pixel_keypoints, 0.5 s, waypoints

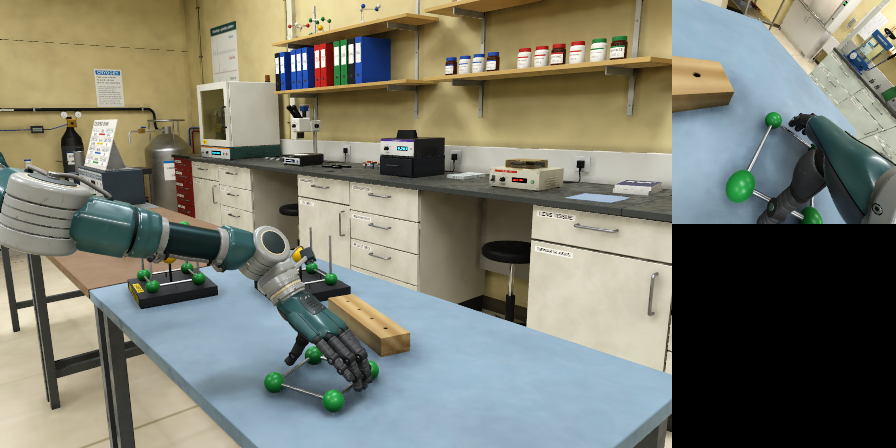R -14 242 860, 5 98 18, 84 5 -54, 96, tips 15 -28 113, 21 119 116, 4 120 117, -13 121 113, -29 118 92. Base. Camera 421, -2 -98 -20

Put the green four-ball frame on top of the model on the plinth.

R486618501462713500521734500t500502502i500499499m500500500r500500500l500499501 B500500500
